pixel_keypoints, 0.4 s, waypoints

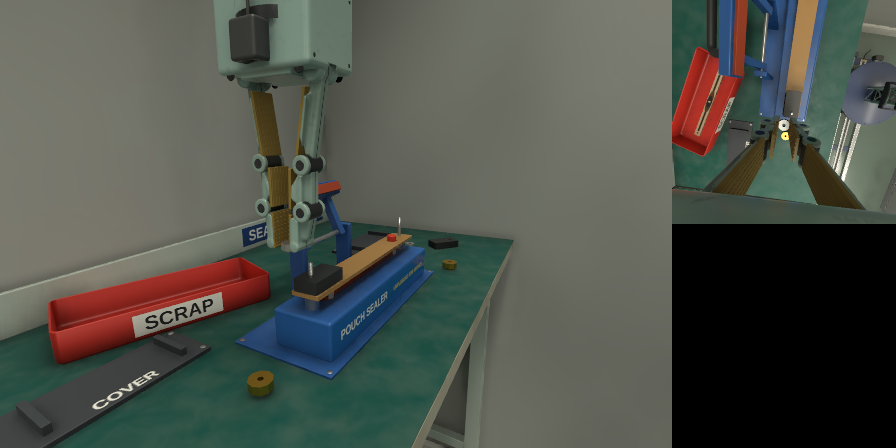R -53 4 416, 0 97 23, 85 12 -51, 19. Camera 257, -3 -97 -23

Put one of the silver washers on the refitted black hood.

R468362528466516515479520538
